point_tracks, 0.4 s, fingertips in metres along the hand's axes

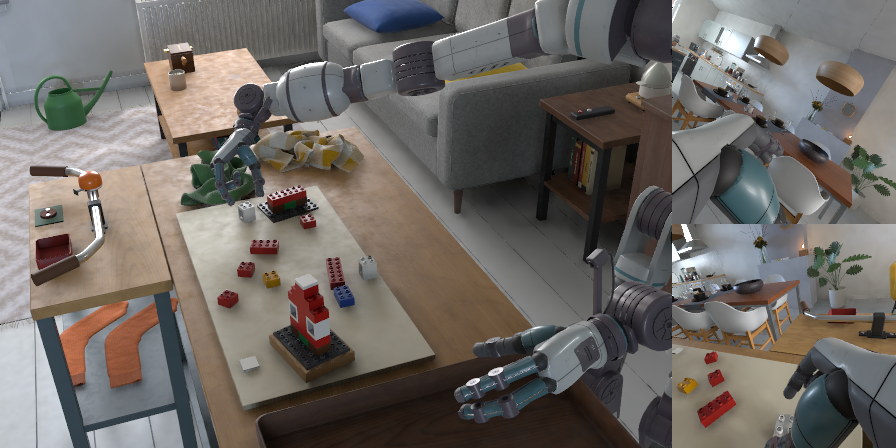R -226 -73 1973, 36 93 -11, -87 30 -38, 35, tips 21 20 153, 21 96 154, 9 54 92. L 192 201 1086, -89 27 38, 30 -31 90, 119, tips 21 14 152, 30 -130 154, 6 -130 154. Base. Camera 1030, -4 -85 -52
0: (226.1, 148.5, 1.986)
1: (253.3, 190.0, 1.983)
2: (232.7, 196.4, 1.962)
3 thumb: (0.021, 0.020, 0.153)
4 index: (0.021, 0.096, 0.154)
5 middle: (0.009, 0.054, 0.092)
10: (564.7, 353.7, 1.040)
11: (483.2, 348.7, 1.149)
12: (469.1, 397.8, 1.023)
13 thumb: (0.021, 0.014, 0.152)
14 index: (0.030, -0.130, 0.154)
15 middle: (0.006, -0.130, 0.154)
base: (0.000, 0.000, 0.000)

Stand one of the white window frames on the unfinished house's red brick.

0: (227.1, 156.3, 1.995)
1: (252.1, 198.3, 1.991)
2: (235.6, 203.4, 1.974)
3 thumb: (0.021, 0.028, 0.153)
4 index: (0.021, 0.091, 0.155)
5 middle: (0.009, 0.054, 0.093)
10: (564.5, 354.0, 1.040)
11: (483.0, 349.0, 1.149)
12: (468.9, 398.1, 1.023)
13 thumb: (0.021, 0.013, 0.152)
